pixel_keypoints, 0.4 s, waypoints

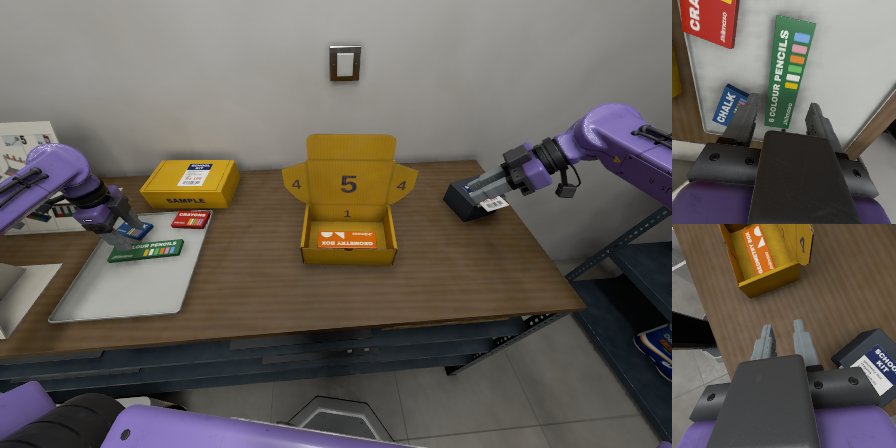R 318 -74 564, -64 39 66, 20 -74 64, 26. L -524 27 633, 0 65 76, 12 75 -65, 63. Base. Head 7 49. Camera 580, 0 -65 -76

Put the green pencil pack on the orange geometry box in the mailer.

R701406500 L279491581302555572314518567 B500500500
